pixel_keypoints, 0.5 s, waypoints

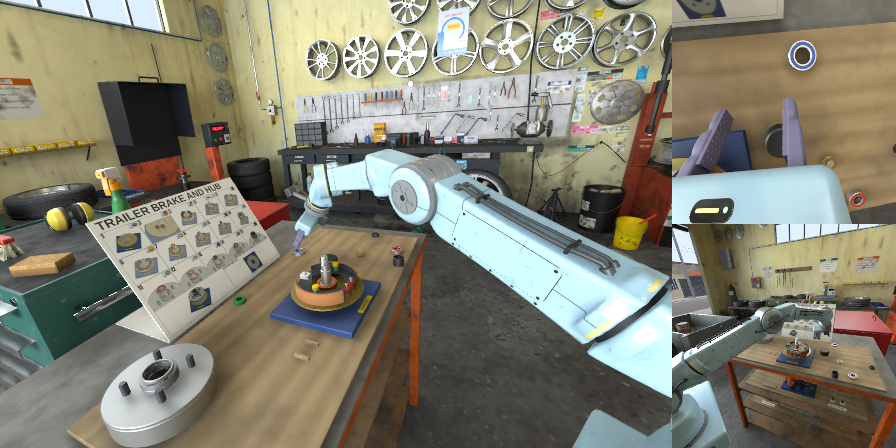R -88 19 901, -36 68 64, 32 -55 77, 57. Base. Camera 451, -8 -93 -36

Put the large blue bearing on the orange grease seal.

R482495572460521604477510576 B500500500
